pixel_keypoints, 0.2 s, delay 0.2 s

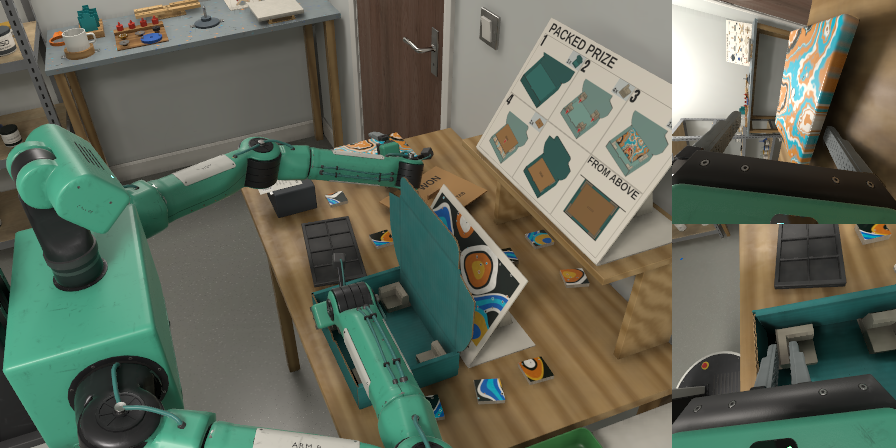R -5 187 1350, -16 21 96, 94 -27 21, 15. L 112 -188 1773, -31 -30 90, 16 92 37, 110. Base. Camera 1020, -7 -78 -62

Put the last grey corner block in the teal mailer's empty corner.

R506624501492635502501630500 L554408506541427506534360506 B500500500
